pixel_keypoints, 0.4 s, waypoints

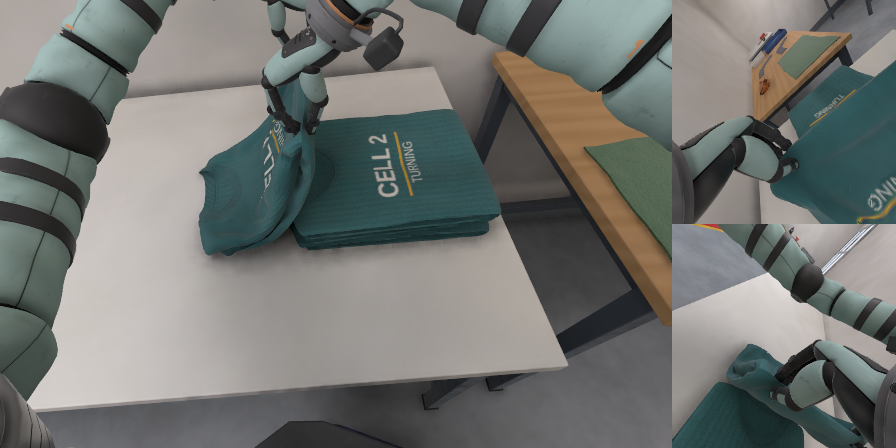R -43 -118 394, 7 58 81, -99 -6 12, 3, tips 11 29 104, 18 44 105, 5 46 105. L -57 -265 500, 7 57 82, -97 23 -8, 2, tips 15 -34 103, 21 -48 105, 3 -49 105. Base. Head 18 42. Camera 1268, -7 -58 -81

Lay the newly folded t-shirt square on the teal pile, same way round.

R440196498469355499454356498t505528487i499482491m499490495 L444120499455247500466243499t502475487i496518492m501509495 B507481500
